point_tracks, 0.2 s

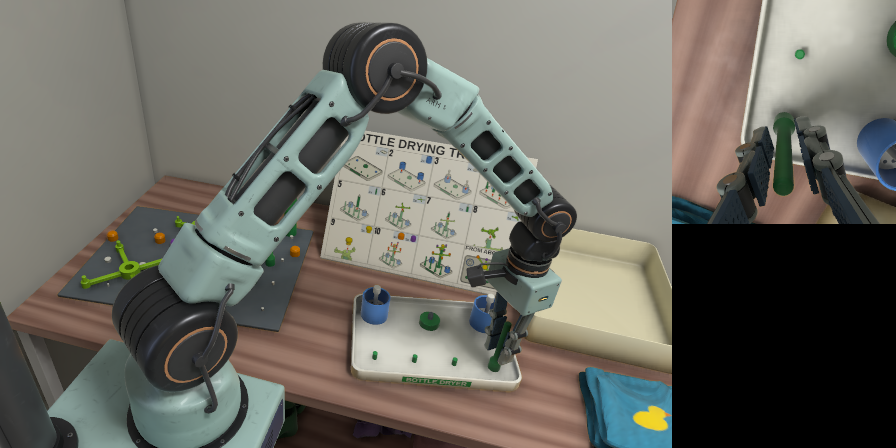R 288 213 906, -5 83 56, -40 -53 75, 25. Base. Camera 747, 5 -82 -57
0: (516.3, 293.7, 0.839)
1: (507.9, 354.2, 0.890)
2: (491.6, 336.2, 0.923)
base: (0.000, 0.000, 0.000)

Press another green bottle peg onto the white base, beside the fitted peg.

0: (522.7, 273.8, 0.816)
1: (513.5, 337.5, 0.866)
2: (496.6, 319.7, 0.900)
